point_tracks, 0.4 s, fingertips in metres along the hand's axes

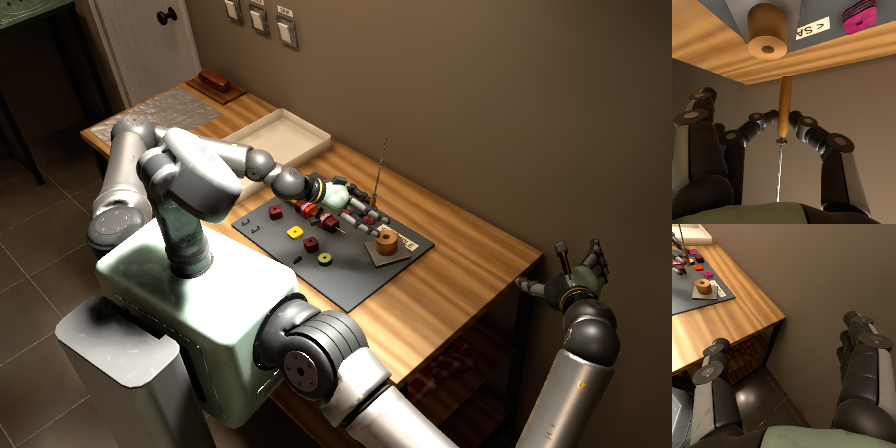R 415 84 1255, 12 -30 95, 91 -35 -23, 126, tips 0 -75 145, 23 74 147, 0 74 147, -23 74 147. L 83 -49 1670, 83 18 53, -27 -70 67, 8, tips 0 14 145, 23 -81 144, 0 -13 146, -23 -81 144. Base. Camera 1249, -9 -74 -66
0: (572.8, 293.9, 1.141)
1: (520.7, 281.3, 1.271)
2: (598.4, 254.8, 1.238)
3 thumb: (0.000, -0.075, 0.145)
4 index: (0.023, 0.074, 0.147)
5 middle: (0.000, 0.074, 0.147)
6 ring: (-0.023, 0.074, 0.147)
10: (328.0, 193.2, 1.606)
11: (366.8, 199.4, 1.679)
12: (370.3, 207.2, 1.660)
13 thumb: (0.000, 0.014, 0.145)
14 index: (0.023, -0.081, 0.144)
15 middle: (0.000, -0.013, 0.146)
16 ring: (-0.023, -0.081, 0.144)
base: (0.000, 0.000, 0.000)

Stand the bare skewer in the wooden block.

0: (572.9, 294.2, 1.141)
1: (520.9, 281.5, 1.271)
2: (598.5, 255.0, 1.238)
10: (340.4, 215.1, 1.624)
11: (380.8, 214.5, 1.690)
12: (384.2, 219.3, 1.675)
13 thumb: (0.000, 0.003, 0.141)
14 index: (0.023, -0.080, 0.144)
15 middle: (0.000, 0.004, 0.139)
16 ring: (-0.023, -0.080, 0.144)
